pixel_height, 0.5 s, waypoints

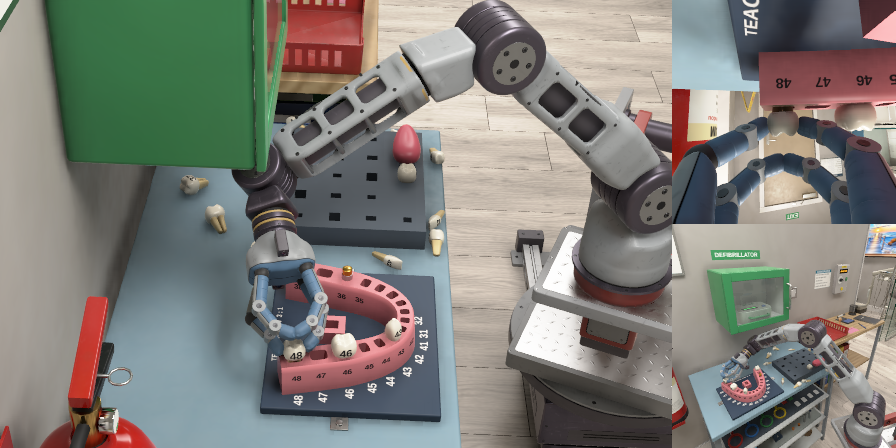R -29 1006 1082, 19 42 -89, 98 -1 21, 21, tips 19 -19 146, 18 18 145, -18 4 140, -18 -5 141. Base. Camera 1100, 2 60 80, 100 -3 0

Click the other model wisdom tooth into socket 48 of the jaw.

R293347078501499499485t499534481i500454470m500469479r500531479 B500500500
